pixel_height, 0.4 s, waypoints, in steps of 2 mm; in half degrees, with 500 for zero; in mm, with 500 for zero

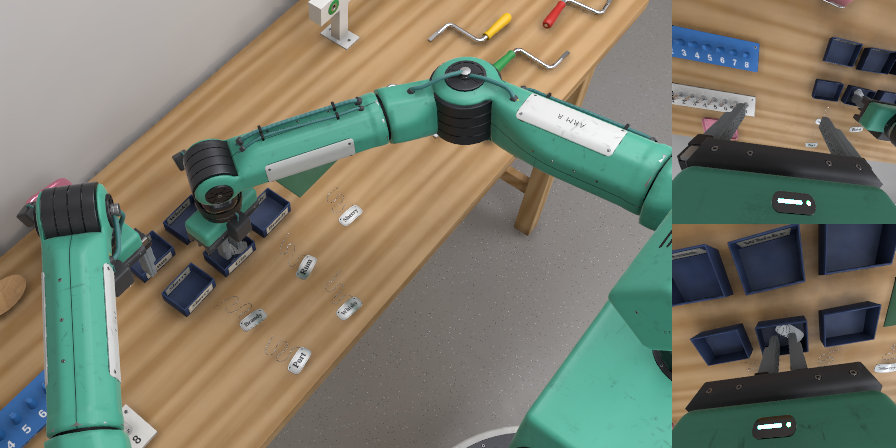R -175 1193 691, 1 100 0, 63 -1 78, 14. L -301 1040 523, 0 100 0, 63 0 78, 110. Camera 2043, 0 85 52, 100 0 0

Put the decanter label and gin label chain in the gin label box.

R229243428500500500500 L115297501500500500500
